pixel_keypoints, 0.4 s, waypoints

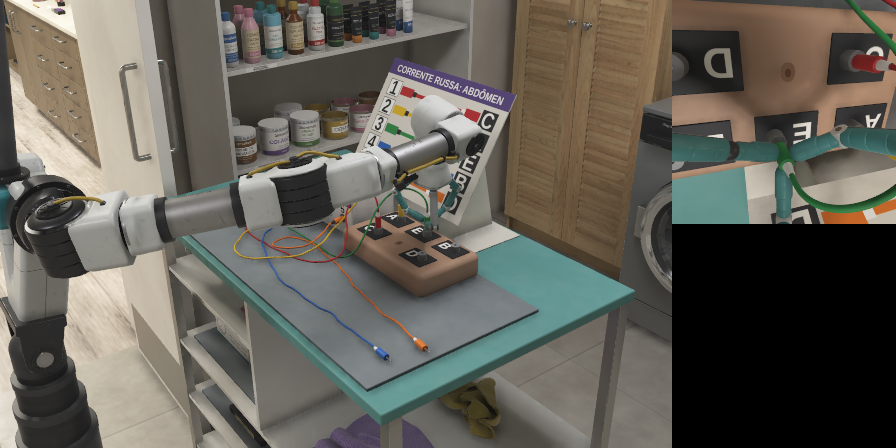R 195 11 1663, 2 72 70, -5 -70 72, 12, tips 0 -12 168, 11 6 167, -11 6 168. Base. Camera 832, -4 -90 -44

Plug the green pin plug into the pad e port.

R592447501589514503588504498t500519487i479488486m522488485
